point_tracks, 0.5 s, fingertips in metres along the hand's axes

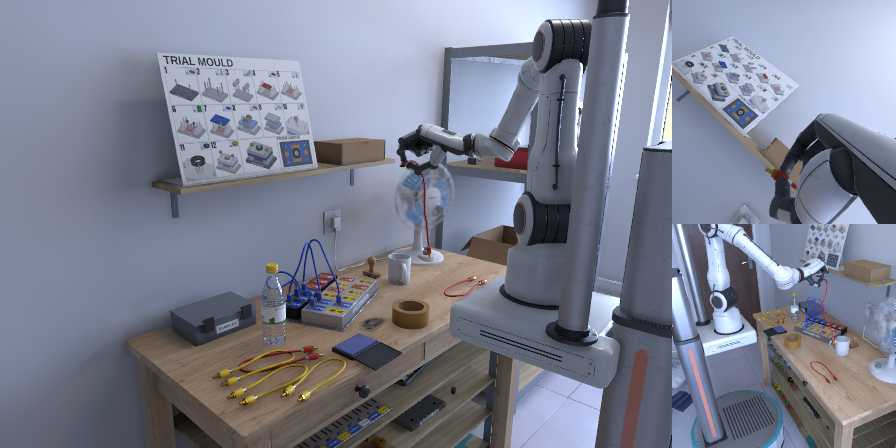R 210 -186 1529, -63 53 57, -62 -78 3, 0, tips 24 51 156, 26 79 157, 9 64 88, -14 61 79, -31 59 72. Base. Camera 641, 0 -97 -25
0: (432.1, 138.3, 1.461)
1: (405.2, 165.2, 1.529)
2: (401.2, 160.1, 1.530)
3 thumb: (0.024, 0.051, 0.156)
4 index: (0.026, 0.079, 0.157)
5 middle: (0.009, 0.064, 0.088)
6 ring: (-0.014, 0.061, 0.079)
7 little: (-0.031, 0.059, 0.072)
base: (0.000, 0.000, 0.000)

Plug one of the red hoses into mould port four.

0: (427.4, 143.0, 1.435)
1: (404.5, 173.5, 1.504)
2: (399.2, 169.7, 1.500)
3 thumb: (0.031, 0.084, 0.134)
4 index: (0.033, 0.049, 0.137)
6 ring: (-0.014, 0.062, 0.080)
7 little: (-0.031, 0.060, 0.071)
base: (0.000, 0.000, -0.001)
